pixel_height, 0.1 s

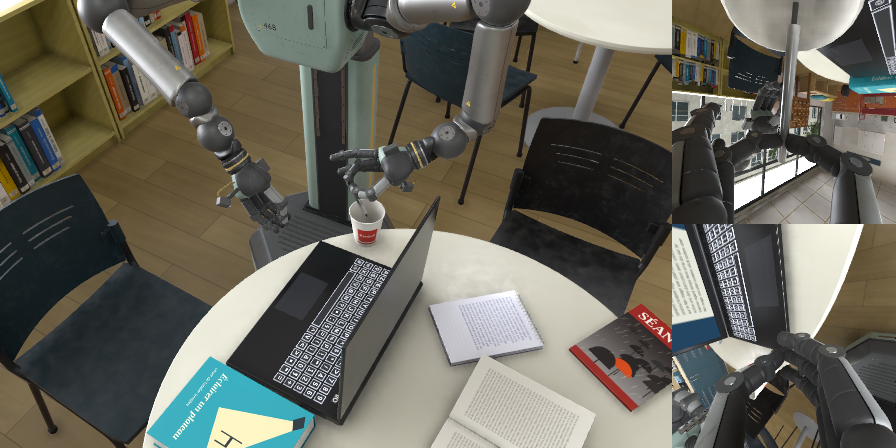R -138 906 877, 53 79 -32, -67 62 40, 0, tips 0 -8 144, 23 2 146, 0 6 148, -23 2 146. L 12 831 904, -91 36 -20, 21 0 -98, 0, tips 0 10 127, 23 -78 145, 0 -8 130, -23 -78 145. Camera 1014, -1 72 69, 100 2 0

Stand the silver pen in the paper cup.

R279219109500500500500t500502499i500500500m500497499r500500499 L349196148500500500499t500486491m500525480r500500500
